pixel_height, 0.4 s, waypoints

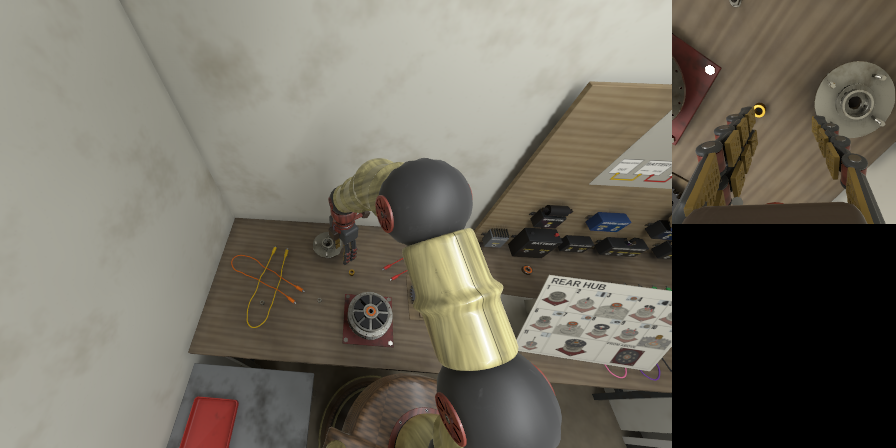R 27 847 466, 1 100 -2, -56 2 82, 60. Base. Camera 972, 0 82 57, 100 0 0

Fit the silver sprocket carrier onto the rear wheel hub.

R327236085501487501500 B500500500
